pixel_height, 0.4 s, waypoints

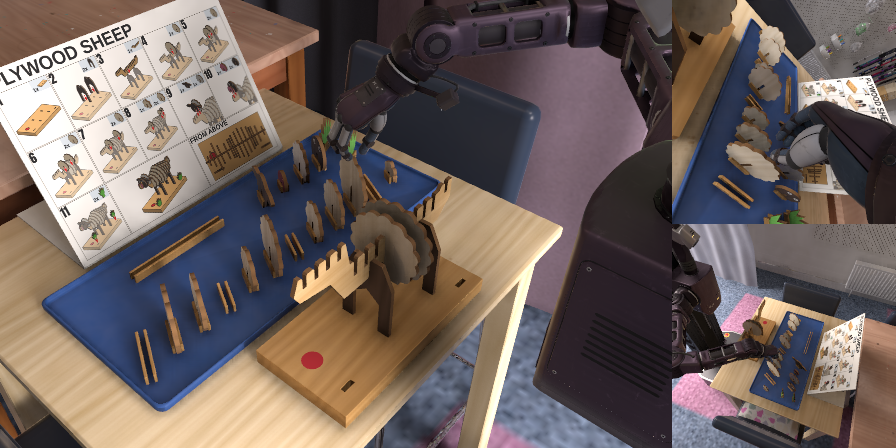R 34 578 850, -7 97 21, -92 2 -39, 13, tips 12 31 105, 18 56 104, 3 56 105, -8 34 55, -18 33 50. Base. Camera 712, 0 65 76, 100 0 0

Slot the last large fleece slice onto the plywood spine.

R354146128501504503499t500500500i500500500m500499499r500500500l500500500
